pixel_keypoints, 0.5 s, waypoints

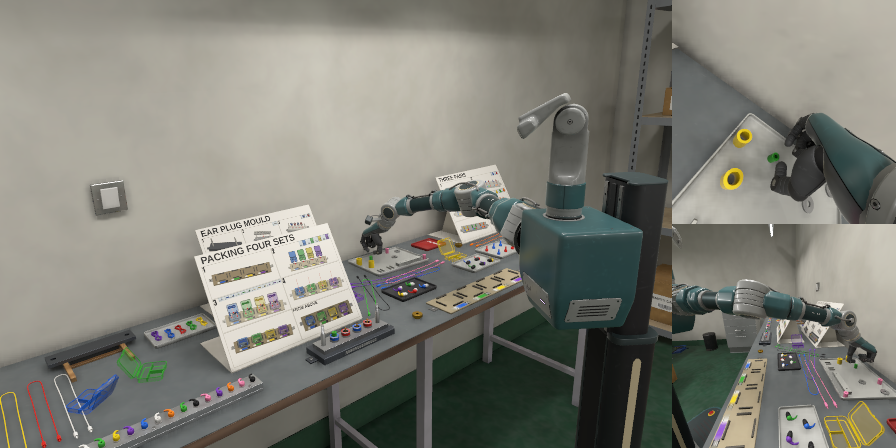R 138 115 1900, 3 96 27, -60 -20 77, 14, tips 17 26 107, 17 68 108, 6 44 74, -10 41 66, -22 39 59. Base. Camera 668, -5 -96 -27

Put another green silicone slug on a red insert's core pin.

R534498499538546496531541501t500500500i500500500m499500500r500500500l500500500 B500500500
